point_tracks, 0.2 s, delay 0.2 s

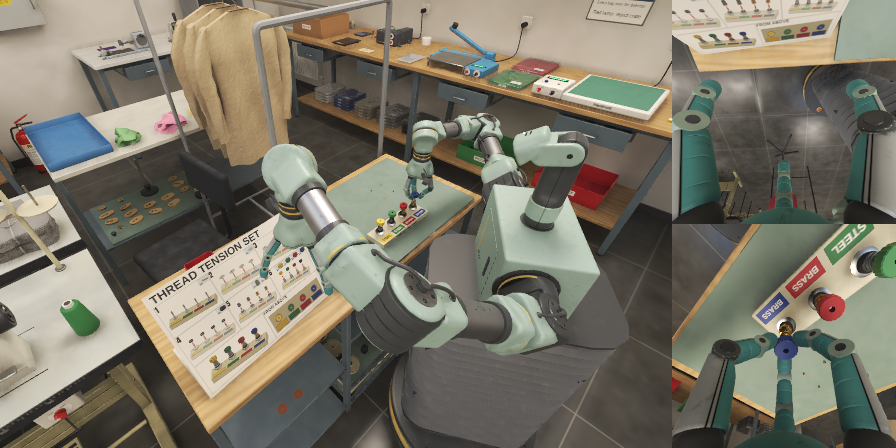R 293 -110 1266, 2 75 66, -88 -29 37, 21, tips 0 -17 146, 17 10 146, -16 10 146. L -69 88 723, 3 75 66, 33 -63 71, 142, tips 0 82 147, 71 -41 147, -71 -41 147. Base. Camera 1664, -3 -75 -66
0: (419.2, 164.9, 1.187)
1: (420.2, 194.5, 1.258)
2: (409.4, 191.5, 1.273)
3: (0.000, -0.017, 0.146)
4: (0.017, 0.010, 0.146)
5: (-0.016, 0.010, 0.146)
10: (296.6, 221.4, 0.644)
11: (316.5, 239.2, 0.780)
12: (285.8, 294.5, 0.665)
13: (0.000, 0.082, 0.147)
14: (0.071, -0.041, 0.147)
15: (-0.071, -0.041, 0.147)
base: (0.000, 0.000, 0.000)

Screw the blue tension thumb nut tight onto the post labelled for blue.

0: (418.7, 166.1, 1.190)
1: (417.7, 195.0, 1.264)
2: (410.9, 193.1, 1.274)
3: (0.000, -0.006, 0.141)
4: (0.002, 0.001, 0.139)
5: (-0.003, 0.003, 0.140)
10: (296.5, 221.5, 0.644)
11: (316.4, 239.2, 0.780)
12: (285.7, 294.6, 0.665)
